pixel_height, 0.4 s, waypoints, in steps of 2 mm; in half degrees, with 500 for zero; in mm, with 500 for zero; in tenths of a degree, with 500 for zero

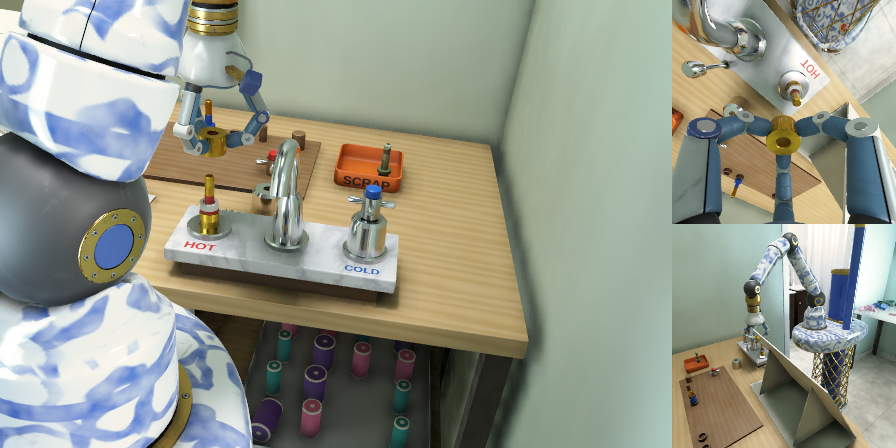R -120 372 773, 0 100 1, -99 0 -12, 28, tips 0 -23 131, 19 11 132, -19 10 132. Base. Camera 1372, 5 52 85, 100 -10 0

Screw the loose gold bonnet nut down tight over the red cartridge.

R211167493498487500486t500505497i491495495m510495495 B500500500
